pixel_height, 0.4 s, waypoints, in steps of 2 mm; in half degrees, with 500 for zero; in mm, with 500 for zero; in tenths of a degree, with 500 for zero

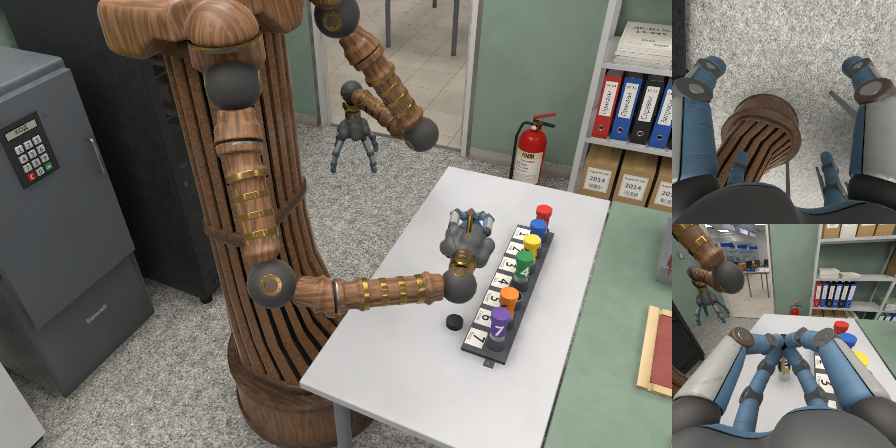R 300 941 1204, 30 10 95, 64 72 -27, 7, tips 0 -14 175, 15 0 176, 0 13 175, -15 -1 176. L 0 1186 1952, 0 100 0, 77 0 63, 195, tips 0 110 179, 110 0 179, 0 -110 179, -110 0 179. Base. Camera 1937, -4 61 79, 100 6 0

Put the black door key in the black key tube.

R474205498511501494493t500519487i468500476m500469476r532500476 L354157375500501500500 B500500500
